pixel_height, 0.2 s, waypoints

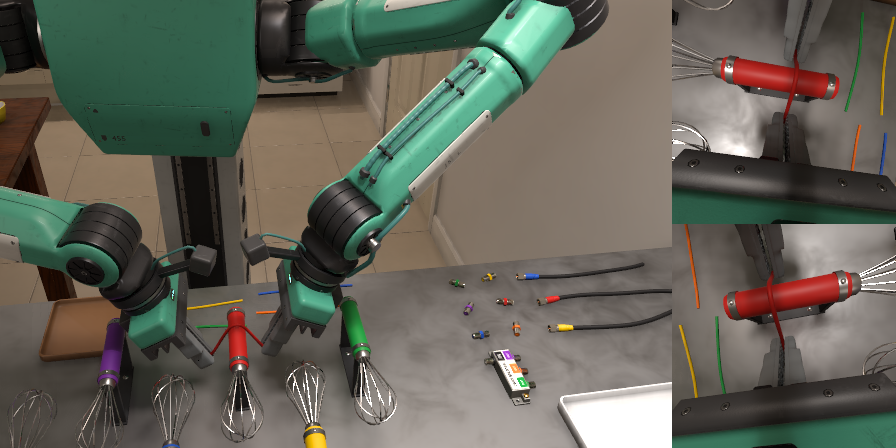R -152 597 549, 44 90 7, 17 0 -99, 4. L -64 587 563, -44 90 -8, -17 1 99, 4. Camera 643, 2 57 82, 100 -3 0

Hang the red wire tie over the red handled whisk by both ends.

R215357037501500491503 L259347048498500510502
